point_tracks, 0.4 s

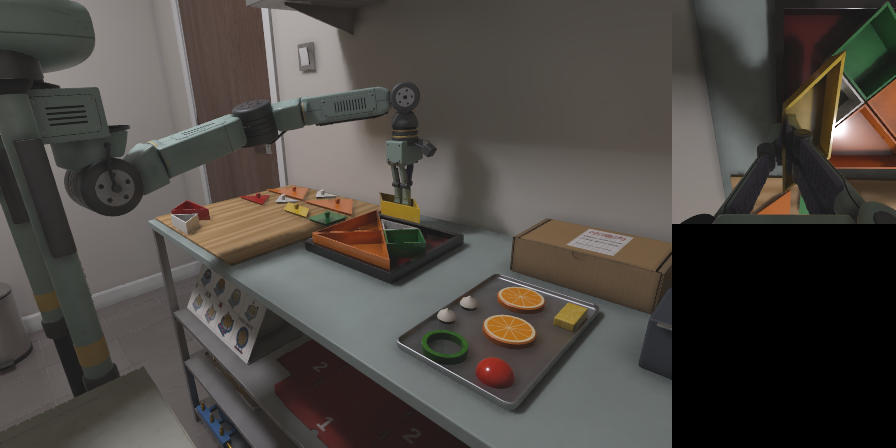R 175 -68 1000, 6 94 33, -73 26 -63, 3. Base. Camera 369, -6 -94 -33
0: (403.6, 149.4, 0.960)
1: (406.2, 195.5, 1.007)
2: (400.7, 197.5, 0.993)
base: (0.000, 0.000, 0.000)

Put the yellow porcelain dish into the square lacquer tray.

0: (403.6, 156.4, 0.966)
1: (405.6, 202.1, 1.012)
2: (400.7, 203.9, 1.000)
